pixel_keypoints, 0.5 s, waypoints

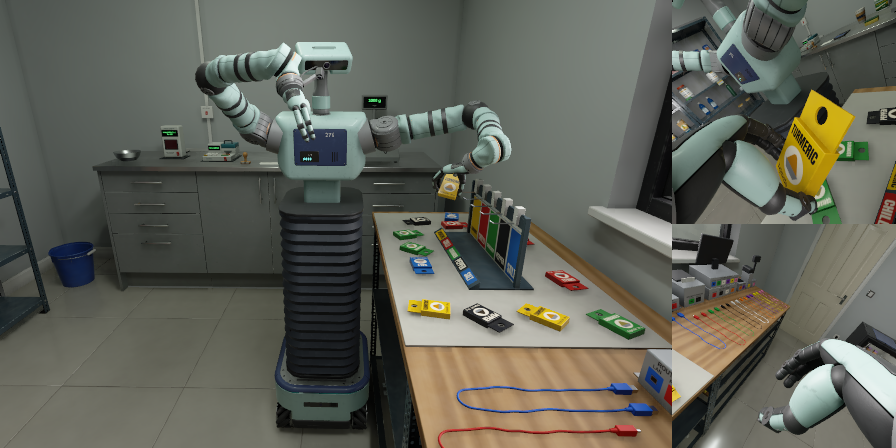R -58 -207 920, 34 90 28, -2 31 -95, 34, tips 12 16 104, 18 63 105, 3 63 105. L 352 -108 1250, -3 78 62, 87 33 -36, 51, tips 13 -4 104, 18 -68 105, 3 -68 105. Base. Camera 538, 0 -94 -33

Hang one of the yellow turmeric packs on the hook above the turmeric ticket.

R455289500475364500473367500t500500500i500500500m500500500 L570430598587471589575464598t501488499i500508499m500503499 B500500500
